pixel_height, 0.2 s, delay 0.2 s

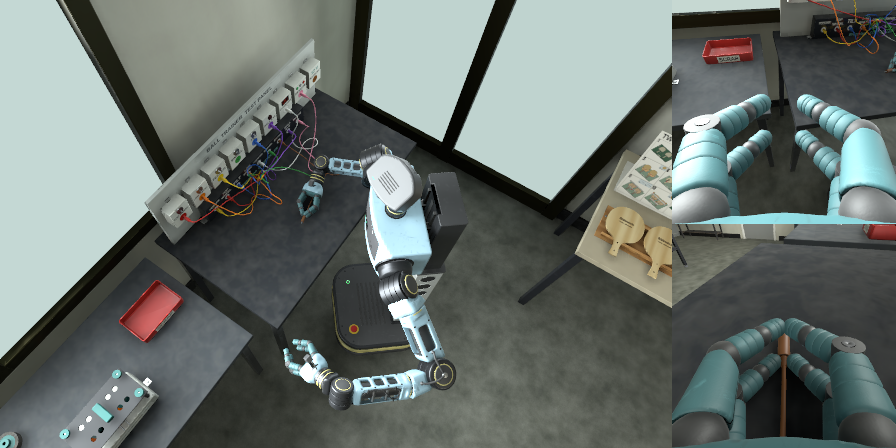R -84 1705 917, -32 30 -90, -94 0 33, 0, tips 19 -6 131, 19 7 131, -19 10 132, -19 -10 132. L -93 1477 306, -65 42 63, 69 0 72, 21, tips 19 19 131, 19 -19 131, -19 -19 131, -19 19 131. Base. Camera 1731, 2 89 45, 100 -3 0

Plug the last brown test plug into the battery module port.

R304211032500500500500t500503498i500495497m500494497r500507497 L293349254500500500501t500500500i500500500m500500500r500500500 B500500500
